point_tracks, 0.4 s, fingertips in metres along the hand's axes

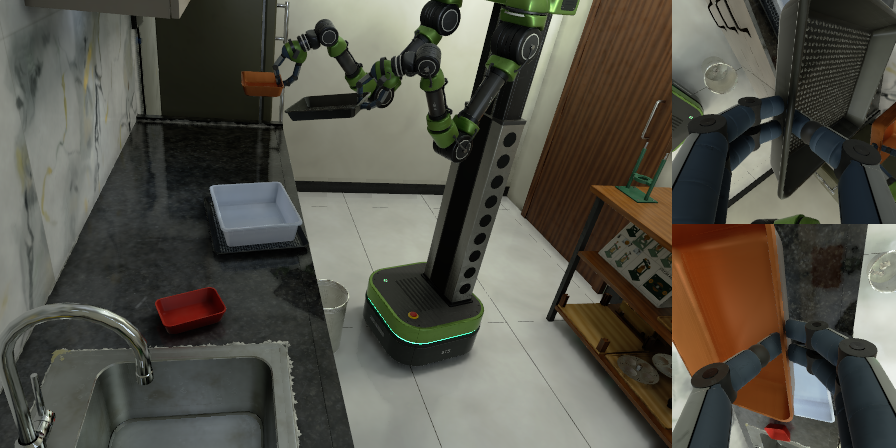R -199 -516 1813, -47 79 39, 87 33 37, 0, tips 0 -7 145, 12 7 146, -12 8 146. L 83 -377 1553, -57 62 54, -76 -64 -8, 0, tips 0 8 144, 12 -8 145, -12 -8 145. Base. Camera 1709, 11 -86 -50
0: (294.5, 49.9, 1.765)
1: (277.5, 79.4, 1.809)
2: (282.5, 81.8, 1.816)
3 thumb: (0.000, -0.007, 0.145)
4 index: (0.012, 0.007, 0.146)
5 middle: (-0.012, 0.008, 0.146)
10: (385.9, 71.5, 1.488)
11: (359.2, 99.5, 1.552)
12: (364.1, 103.8, 1.553)
13 thumb: (0.000, 0.008, 0.144)
14 index: (0.012, -0.008, 0.145)
15 middle: (-0.012, -0.008, 0.145)
base: (0.000, 0.000, 0.000)

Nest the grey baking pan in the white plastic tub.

0: (294.1, 49.6, 1.771)
1: (277.1, 79.0, 1.814)
2: (282.1, 81.4, 1.821)
3 thumb: (0.000, 0.016, 0.131)
4 index: (0.012, -0.013, 0.136)
5 middle: (-0.012, -0.012, 0.136)
10: (385.3, 70.4, 1.492)
11: (358.5, 98.4, 1.556)
12: (363.4, 102.6, 1.557)
13 thumb: (0.000, -0.015, 0.129)
14 index: (0.012, 0.007, 0.138)
15 middle: (-0.012, 0.005, 0.140)
base: (0.009, 0.014, -0.010)
